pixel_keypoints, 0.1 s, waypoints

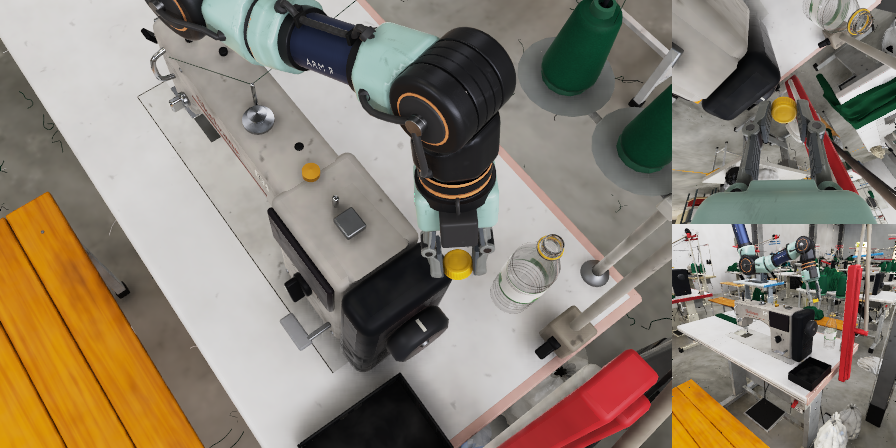R 125 36 672, 17 58 79, 99 -7 -15, 30. Base. Camera 1705, 0 -39 -92

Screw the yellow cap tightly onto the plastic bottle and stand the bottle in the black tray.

R719426542688519543705511557 B501499500
